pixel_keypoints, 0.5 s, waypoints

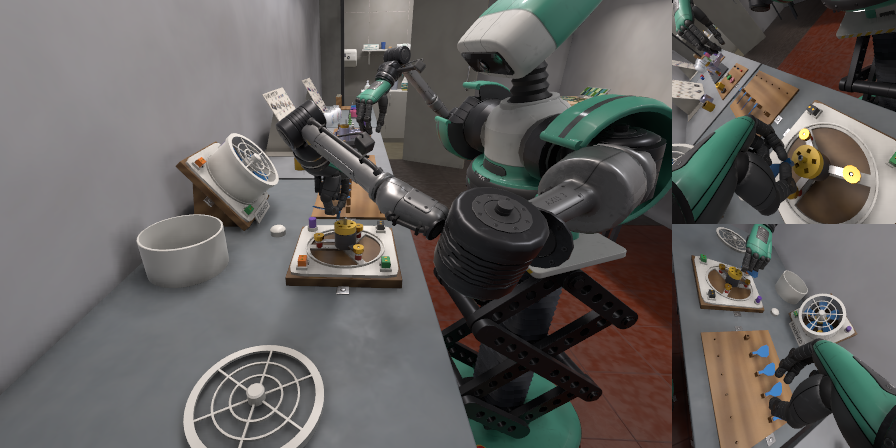R 110 -283 1008, 1 90 43, -77 28 -58, 26, tips 15 26 124, 24 67 125, 6 67 125, -10 41 66, -22 39 60. L 0 -22 704, 1 90 43, -38 40 -83, 0, tips 19 -36 106, 19 -54 108, 6 -44 64, -10 -42 57, -22 -41 52. Camera 1237, -1 -90 -43

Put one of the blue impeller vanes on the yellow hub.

R537293500542356503529360498t499499500i500501500m500500500r500500500l500501500 L497404505497490507501485506t501496498i500504498m500500501r500501501l500500500
